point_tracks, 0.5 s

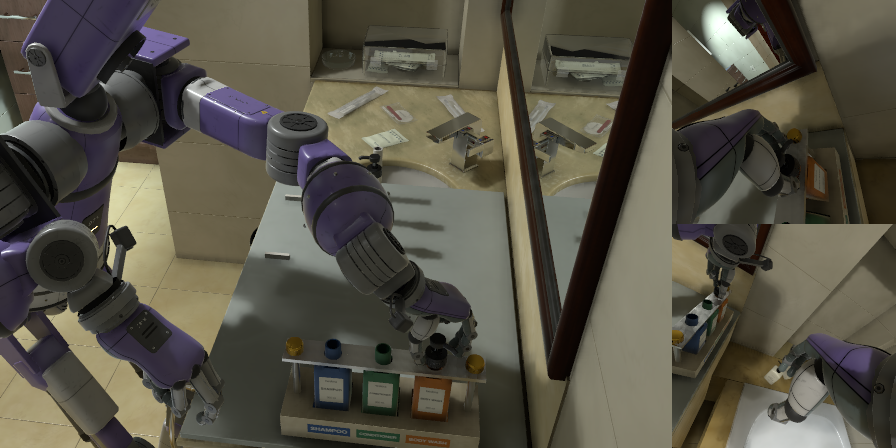R -180 205 801, 0 79 61, 91 26 -34, 50, tips 15 14 124, 24 79 125, 6 79 125, -10 40 66. L 148 183 981, 0 80 60, -93 23 -29, 44, tips 15 -18 124, 24 -76 126, 6 -76 125, -10 -40 66. Base. Camera 921, 0 -80 -60
0: (166.1, 326.1, 0.728)
1: (157.1, 387.9, 0.813)
2: (206.9, 408.5, 0.789)
3: (0.015, 0.014, 0.124)
4: (0.024, 0.079, 0.125)
5: (0.006, 0.079, 0.125)
6: (-0.010, 0.040, 0.066)
10: (445.8, 288.4, 0.909)
11: (418.2, 356.6, 0.972)
12: (457.4, 344.2, 0.991)
13: (0.015, -0.018, 0.124)
14: (0.024, -0.076, 0.126)
15: (0.006, -0.076, 0.125)
16: (-0.010, -0.040, 0.066)
base: (0.000, 0.000, 0.000)

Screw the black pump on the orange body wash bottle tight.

0: (166.0, 326.1, 0.728)
1: (157.1, 387.9, 0.813)
2: (206.7, 408.4, 0.789)
5: (0.005, 0.080, 0.125)
6: (-0.010, 0.040, 0.065)
10: (445.4, 291.3, 0.912)
11: (422.8, 357.6, 0.977)
12: (452.3, 348.2, 0.991)
13: (0.015, -0.024, 0.124)
14: (0.024, -0.065, 0.126)
15: (0.006, -0.066, 0.125)
16: (-0.010, -0.040, 0.065)
